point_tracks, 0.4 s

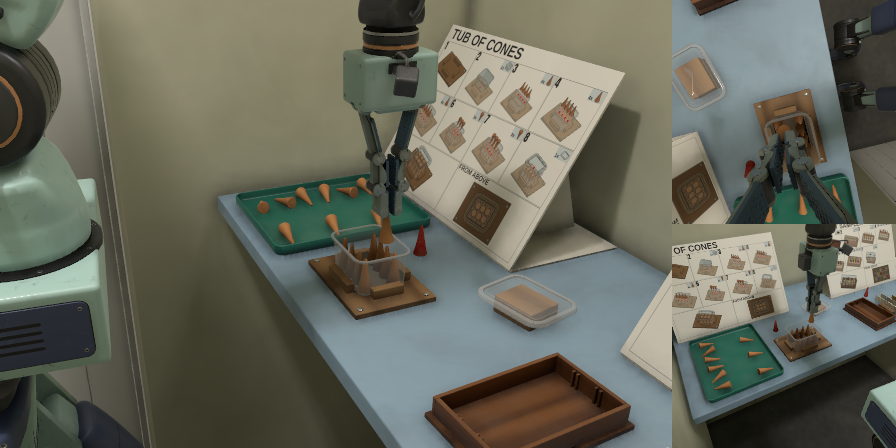R 63 -31 883, 1 91 42, -92 17 -36, 5. Camera 476, 0 -91 -42
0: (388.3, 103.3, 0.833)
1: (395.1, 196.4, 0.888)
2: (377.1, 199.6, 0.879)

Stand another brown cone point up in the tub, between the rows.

0: (383.3, 107.7, 0.835)
1: (389.9, 200.5, 0.889)
2: (371.3, 203.7, 0.880)
